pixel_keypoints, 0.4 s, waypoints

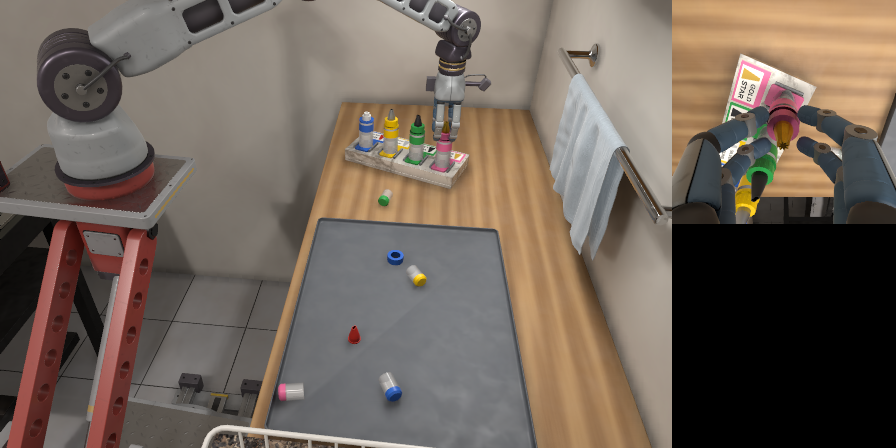R 261 -224 1296, 1 80 60, -10 60 -79, 28, tips 19 -22 146, 18 22 146, -18 21 146, -18 -22 146. Base. Camera 739, -1 -80 -60

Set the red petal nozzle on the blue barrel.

R613256457606324463608340457t500499501i500501500m500501500r500499501 B499500500
